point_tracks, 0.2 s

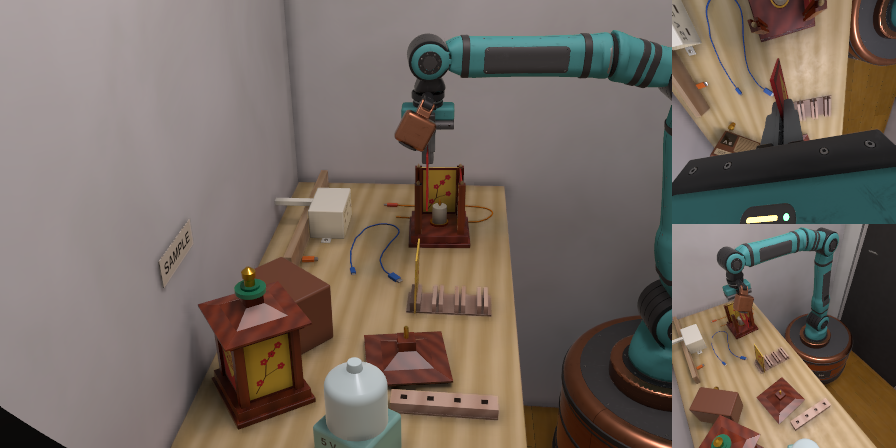R 202 -146 1670, 5 89 46, 99 2 -14, 3. Camera 1723, -5 -89 -46
0: (427.0, 104.3, 1.615)
1: (421.5, 156.5, 1.672)
2: (431.8, 156.6, 1.668)

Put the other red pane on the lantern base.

0: (422.6, 79.8, 1.653)
1: (418.2, 131.6, 1.710)
2: (427.1, 131.6, 1.707)
